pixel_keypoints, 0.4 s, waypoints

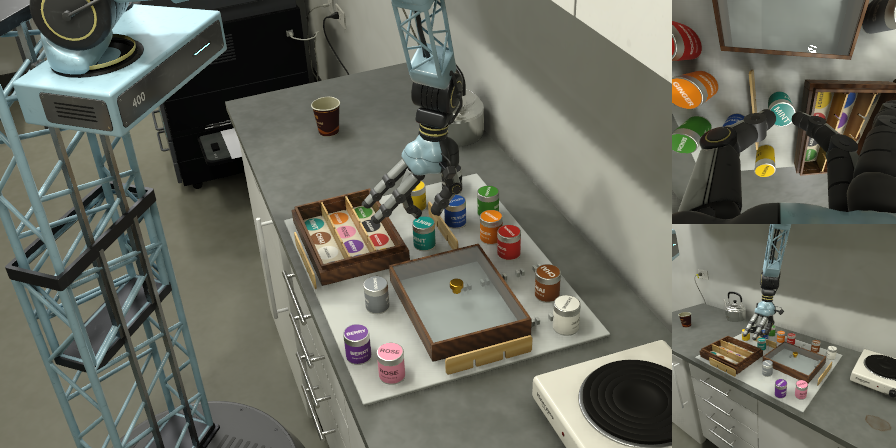R 196 -36 1917, -2 84 55, -96 13 -24, 21, tips 0 -23 176, 30 123 159, 0 21 178, -30 124 158. Base. Camera 1204, -10 -82 -57

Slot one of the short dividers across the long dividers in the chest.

R619414497622484497607487497t500500500i500502498m500500500r500501499 B500500500
